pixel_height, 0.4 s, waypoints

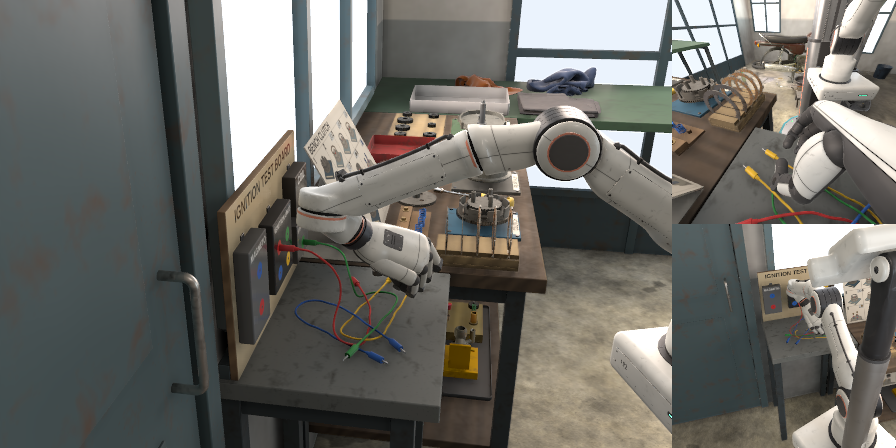R 134 677 1253, 10 84 54, 98 0 -18, 9, tips 24 45 155, 25 89 157, 9 62 105, -14 57 93, -30 55 84. Base. Camera 724, 0 41 91, 100 1 0

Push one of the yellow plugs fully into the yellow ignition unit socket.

R403279036500502500499t500500500i500499500m500500500r500501500l500500500 B500500500
